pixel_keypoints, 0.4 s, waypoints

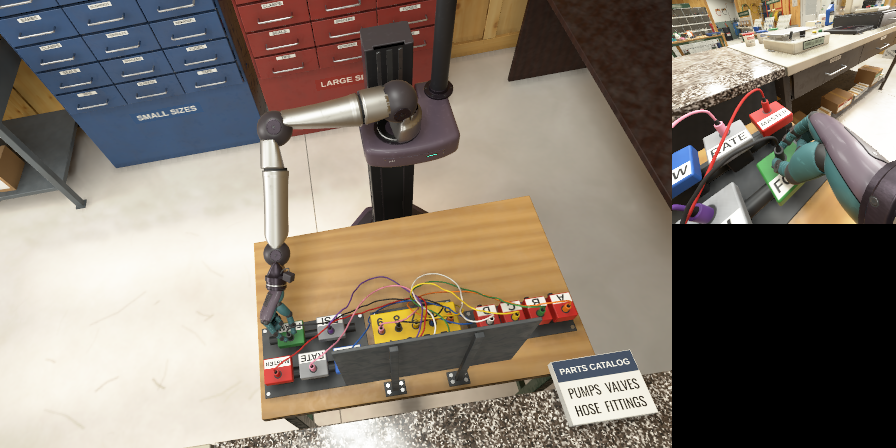R -138 317 1368, 52 79 33, -74 61 -29, 7, tips 17 32 124, 16 63 127, 7 45 63, -10 43 56, -22 42 51. Base. Camera 1408, -12 -50 -86

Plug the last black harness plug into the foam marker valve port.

R428617498456655499447667498t499495500i499505499m499499509r500498508l501497506 B500500500
